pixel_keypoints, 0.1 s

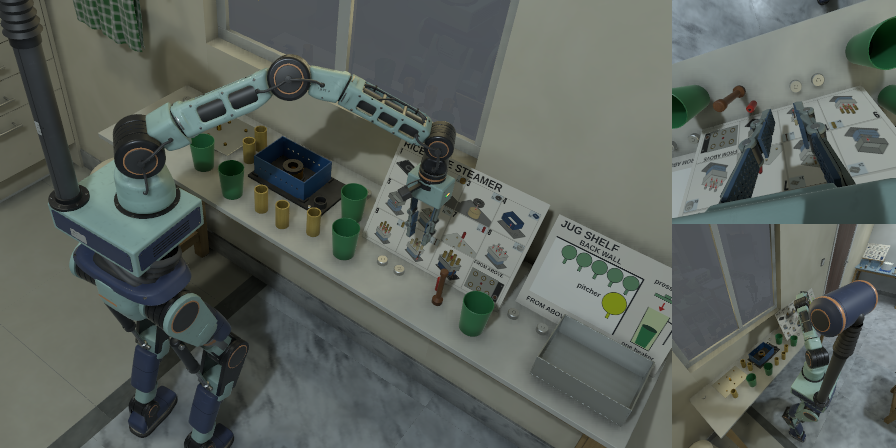R 205 20 1663, -8 72 69, -79 -47 40, 32. Base. Camera 1308, 6 -72 -69

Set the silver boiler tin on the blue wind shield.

R592459499592520499575505499 B500500500
